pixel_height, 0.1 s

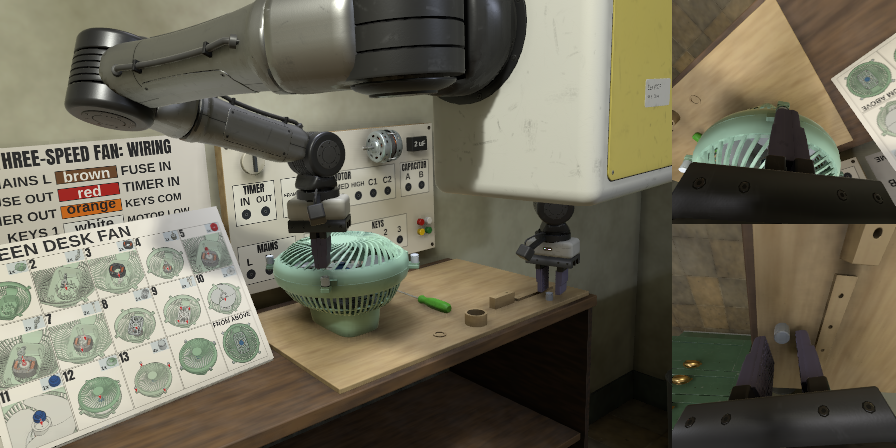R 432 394 1136, 0 100 0, -76 0 65, 26. L -37 242 902, 0 100 0, -98 0 18, 0. Base. Camera 431, -1 20 98, 100 6 0

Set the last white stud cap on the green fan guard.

R551289028500500500500 L322258189500500500501 B500500500
